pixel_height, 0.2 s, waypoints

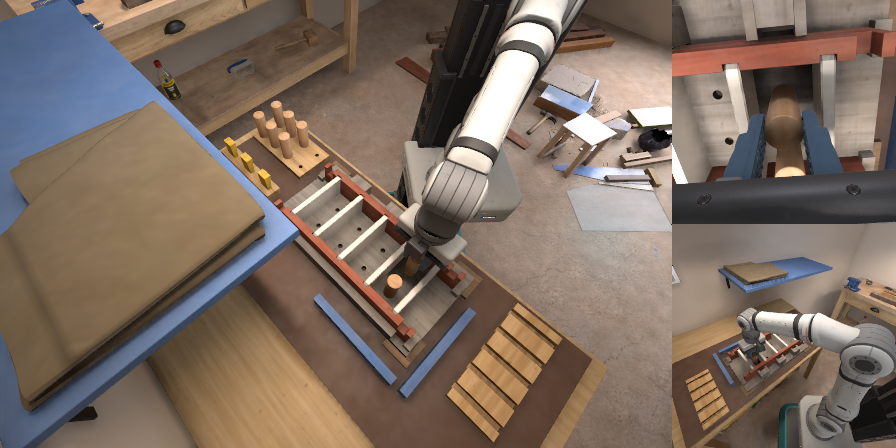R 156 569 242, -1 100 -1, 68 0 -73, 28. Base. Camera 683, -1 87 49, 100 1 0

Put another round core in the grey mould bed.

R415258113500500500473 B500500500
